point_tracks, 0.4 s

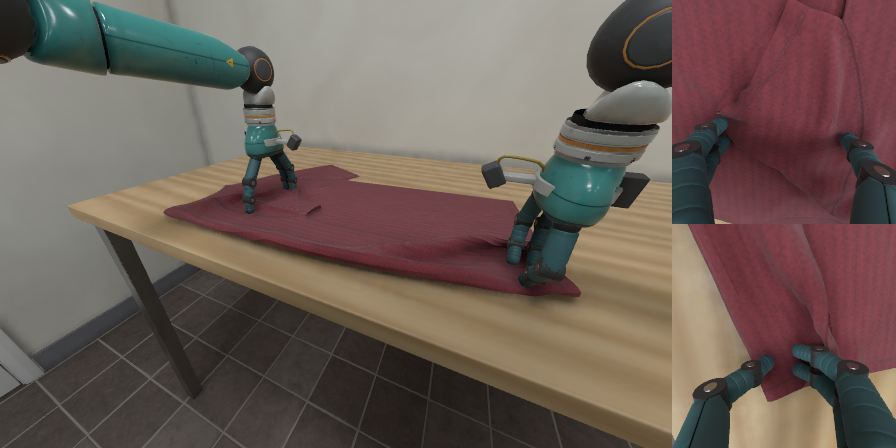R 247 54 311, 6 81 59, 43 -55 72, 19, tips 0 -20 145, 12 17 147, -12 17 147. L -144 -67 540, 1 88 48, -42 44 -79, 123, tips 0 71 146, 12 -69 147, -12 -69 147. Base. Head 26 29. Camera 218, 0 -88 -48
0: (574.5, 180.5, 0.241)
1: (528.0, 275.7, 0.297)
2: (523.7, 255.1, 0.325)
3: (0.000, -0.020, 0.145)
4: (0.012, 0.017, 0.147)
5: (-0.012, 0.017, 0.147)
10: (262.5, 137.5, 0.482)
11: (248.6, 205.6, 0.484)
12: (289.3, 183.5, 0.597)
13: (0.000, 0.071, 0.146)
14: (0.012, -0.069, 0.147)
15: (-0.012, -0.069, 0.147)
base: (0.000, 0.000, 0.000)
head: (0.450, 0.498)

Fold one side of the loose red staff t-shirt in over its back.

0: (569.4, 181.8, 0.249)
1: (527.9, 282.1, 0.294)
2: (521.0, 251.8, 0.338)
3: (0.000, -0.036, 0.147)
4: (0.012, 0.024, 0.147)
5: (-0.012, 0.024, 0.147)
10: (262.5, 138.6, 0.483)
11: (249.1, 206.5, 0.486)
12: (289.1, 184.2, 0.597)
13: (0.000, 0.069, 0.147)
14: (0.012, -0.068, 0.147)
